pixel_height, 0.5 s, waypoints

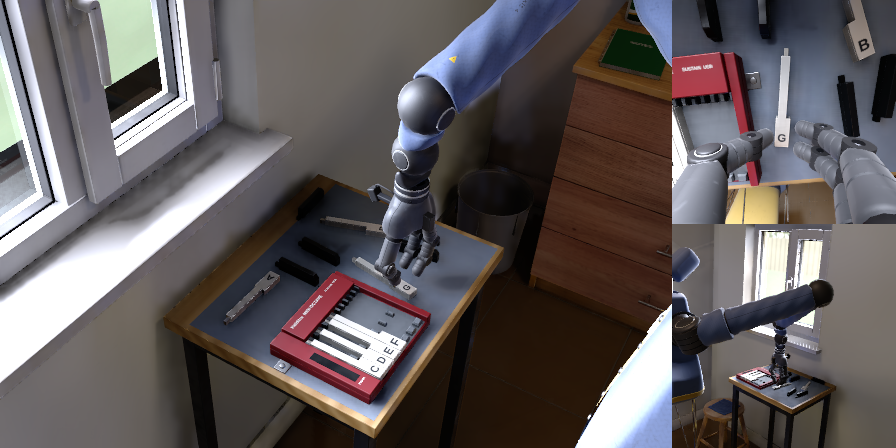R 145 1048 1103, 0 100 -1, 67 1 75, 26, tips 0 -25 177, 15 24 178, -15 24 178. Base. Camera 1098, 1 65 76, 100 -2 0

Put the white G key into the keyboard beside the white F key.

R400281020500500500500t500500500i500500500m500501500 B500500500
